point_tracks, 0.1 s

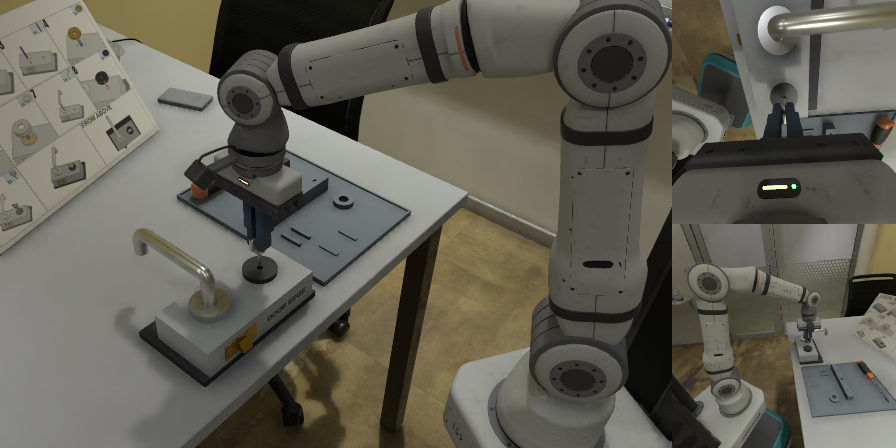R -104 20 884, -6 78 62, -79 -42 46, 7. Base. Camera 691, 5 -78 -62
0: (256.4, 163.3, 0.809)
1: (265.4, 241.8, 0.878)
2: (251.0, 233.4, 0.890)
base: (0.000, 0.000, 0.000)

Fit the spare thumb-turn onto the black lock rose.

0: (256.4, 167.4, 0.813)
1: (263.6, 244.3, 0.883)
2: (252.8, 237.9, 0.892)
